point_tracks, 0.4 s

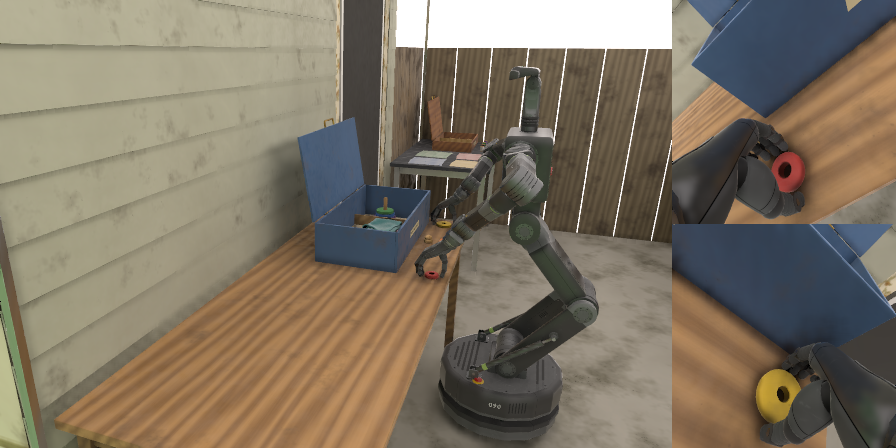R 514 -4 2493, 0 95 31, -94 -11 33, 78, tips 15 1 125, 21 94 126, 4 94 125, -12 94 122, -27 91 108. L 354 180 1934, 0 95 32, 94 11 -33, 58, tips 15 -11 125, 21 -84 125, 4 -84 125, -13 -84 121, -27 -86 109. Base. Camera 1572, 1 -95 -31
0: (445.0, 197.8, 2.455)
1: (453.6, 223.3, 2.477)
2: (432.9, 221.0, 2.509)
3: (0.015, 0.001, 0.125)
4: (0.021, 0.094, 0.126)
5: (0.004, 0.094, 0.125)
6: (-0.012, 0.094, 0.122)
7: (-0.027, 0.091, 0.108)
10: (433.2, 241.3, 1.896)
11: (441.9, 273.4, 1.921)
12: (420.6, 270.4, 1.946)
13: (0.015, -0.011, 0.125)
14: (0.021, -0.084, 0.125)
15: (0.004, -0.084, 0.125)
16: (-0.013, -0.084, 0.121)
17: (-0.027, -0.086, 0.109)
base: (0.000, 0.000, 0.000)

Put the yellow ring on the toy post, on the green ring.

0: (444.9, 197.7, 2.455)
1: (453.3, 223.2, 2.477)
2: (433.2, 221.0, 2.508)
3: (0.015, 0.003, 0.124)
4: (0.021, 0.094, 0.125)
5: (0.004, 0.091, 0.125)
6: (-0.012, 0.090, 0.122)
7: (-0.028, 0.092, 0.108)
10: (433.2, 241.3, 1.896)
11: (440.9, 273.2, 1.922)
12: (421.5, 270.5, 1.945)
13: (0.015, -0.018, 0.125)
14: (0.021, -0.078, 0.125)
15: (0.004, -0.080, 0.125)
16: (-0.013, -0.081, 0.121)
17: (-0.027, -0.083, 0.109)
